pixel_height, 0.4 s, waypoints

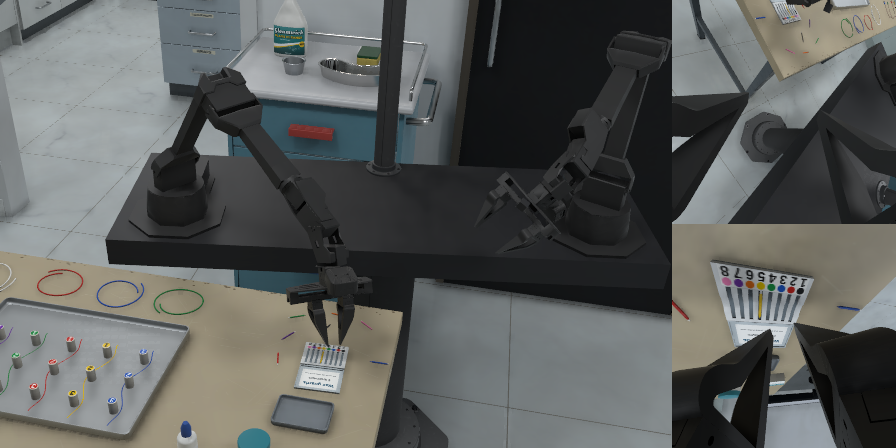R 24 906 1078, 12 90 -42, 96 1 29, 21. L 317 783 1241, -70 70 -14, -50 -34 79, 66. Camera 953, 2 52 85, 100 -3 0

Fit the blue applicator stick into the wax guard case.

R350332061499447500513 L490236170500500500500
